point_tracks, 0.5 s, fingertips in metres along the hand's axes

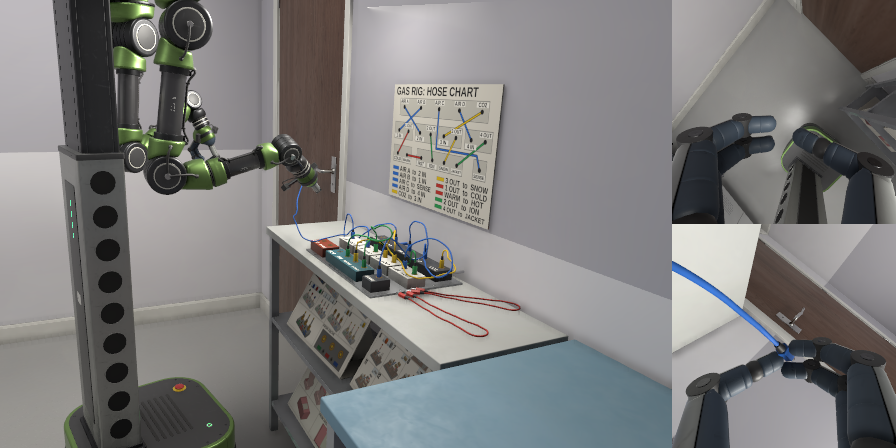R -92 -151 1729, 3 4 100, -63 -77 5, 1, tips 0 -9 129, 12 13 131, -12 4 128. L -511 -237 2018, -14 83 54, 88 36 -31, 16, tips 0 17 130, 12 -16 131, -12 -16 130. Base. Camera 1334, 3 -97 -24
0: (303.9, 172.7, 1.609)
1: (309.3, 180.0, 1.728)
2: (305.4, 175.2, 1.729)
3 thumb: (0.000, -0.009, 0.129)
4 index: (0.012, 0.013, 0.131)
5 middle: (-0.012, 0.004, 0.128)
10: (203.3, 133.3, 1.953)
11: (206.8, 163.3, 2.013)
12: (199.3, 160.3, 2.024)
13 thumb: (0.000, 0.017, 0.130)
14 index: (0.012, -0.016, 0.131)
15 middle: (-0.012, -0.016, 0.130)
base: (0.000, 0.000, 0.000)

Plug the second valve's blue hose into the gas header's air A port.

0: (303.2, 171.5, 1.594)
1: (318.1, 171.1, 1.706)
2: (316.5, 165.1, 1.704)
3 thumb: (0.000, -0.007, 0.127)
4 index: (0.012, 0.006, 0.127)
5 middle: (-0.012, 0.003, 0.128)
10: (203.3, 133.3, 1.954)
11: (206.8, 163.3, 2.013)
12: (199.3, 160.4, 2.024)
13 thumb: (0.000, 0.018, 0.130)
15 middle: (-0.012, -0.015, 0.131)
